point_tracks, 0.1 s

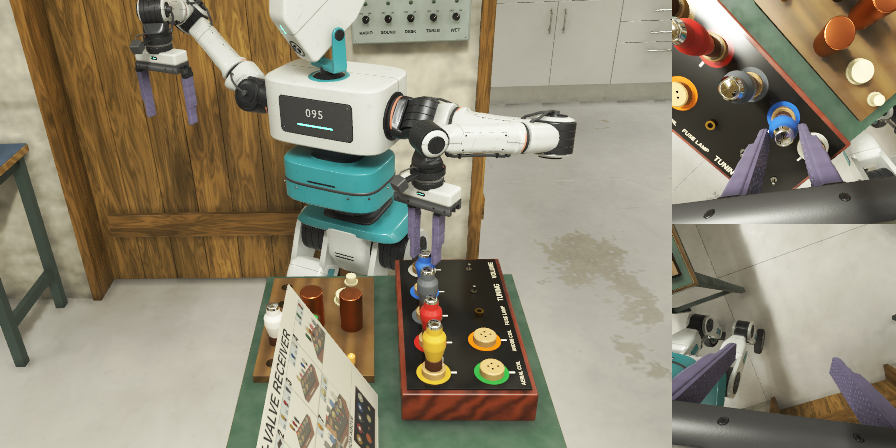R -416 -276 1684, 5 87 50, -87 -21 45, 128. L 187 63 1392, 4 87 50, -79 -28 55, 40. Base. Camera 1724, -5 -87 -50
0: (162.3, 67.3, 1.625)
1: (193.2, 118.1, 1.651)
2: (148.8, 110.1, 1.717)
10: (425.8, 202.3, 1.332)
11: (412.2, 248.8, 1.408)
12: (436.9, 257.4, 1.375)
base: (0.000, 0.000, 0.000)

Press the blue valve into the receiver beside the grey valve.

0: (162.3, 67.5, 1.625)
1: (193.2, 118.3, 1.651)
2: (148.8, 110.3, 1.718)
10: (425.8, 202.4, 1.331)
11: (412.2, 248.8, 1.407)
12: (436.9, 257.4, 1.375)
